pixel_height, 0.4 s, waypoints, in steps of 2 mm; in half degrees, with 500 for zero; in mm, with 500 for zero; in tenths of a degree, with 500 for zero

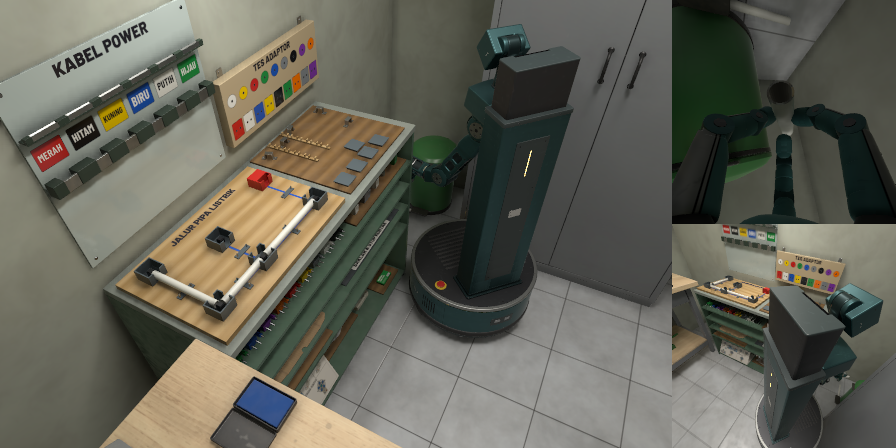R 251 1496 1933, -6 71 70, -73 -51 45, 24, tips 0 -18 152, 15 9 149, -22 13 152. Base. Camera 1823, -4 68 73, 100 6 0

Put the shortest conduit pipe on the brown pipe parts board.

R403158213500500500485t500509496i491494495m500500500 B500500500
